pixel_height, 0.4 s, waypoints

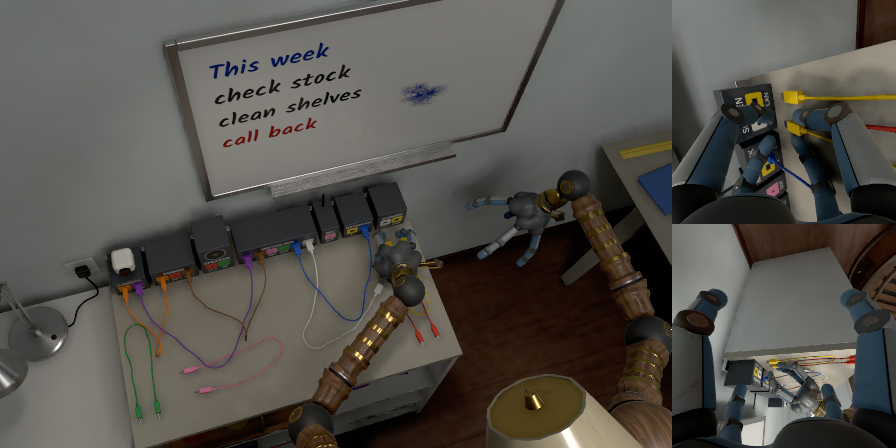R 532 1660 870, -50 86 -6, -52 -36 -77, 195, tips 0 -110 179, 109 0 179, 0 109 179, -109 0 179. L 234 1722 865, -6 61 79, 74 56 -37, 42, tips 0 30 179, 32 0 179, 0 -31 179, -30 0 178. Base. Camera 1755, 4 88 47, 100 -4 0

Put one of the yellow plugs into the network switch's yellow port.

R495233094500500500500t500500500m500500500r500500500 L390243027500500500483t500494500i489501500m500511500r510500501 B500500500
